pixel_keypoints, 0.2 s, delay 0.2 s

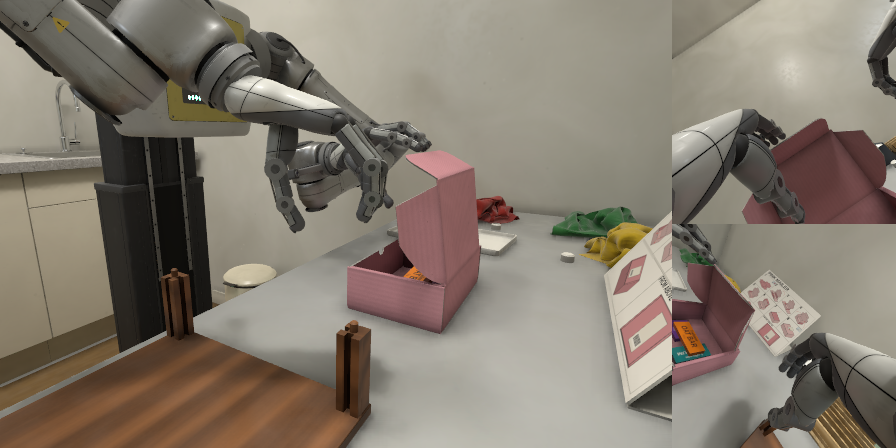R -7 -13 402, 20 96 21, 97 -17 -15, 55, tips 13 15 134, 25 87 135, 7 86 135, -12 88 132. L 108 -84 647, 67 62 -41, -39 76 51, 98, tips 9 6 134, 25 -108 136, 6 -108 135, -11 -109 131. Base. Camera 1037, 1 -97 -24

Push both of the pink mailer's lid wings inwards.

R479309523472491526543466532t500499500i500501500m500501500r500501500 L521355522552449522584368525t500499500i500503500m500503500r500503500 B500500500
